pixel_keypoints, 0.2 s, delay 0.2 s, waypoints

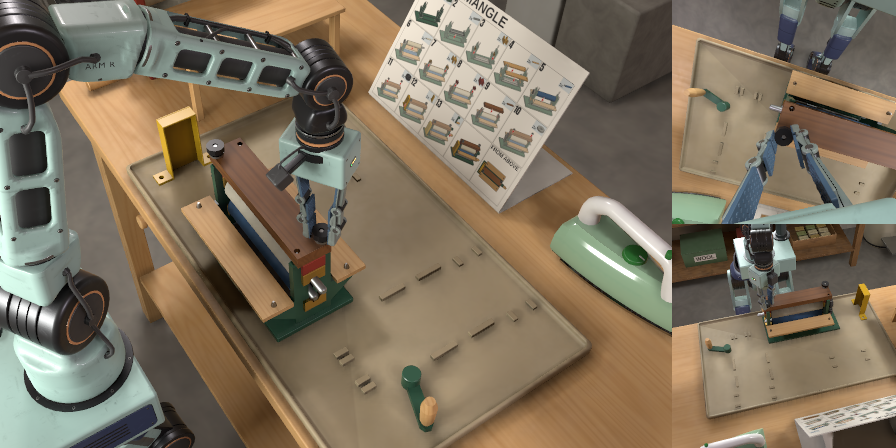R -21 4 1184, 0 66 75, -91 -30 27, 26. Base. Camera 1112, 0 -66 -75

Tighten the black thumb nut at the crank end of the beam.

R484416500495510500474496499 B500500500
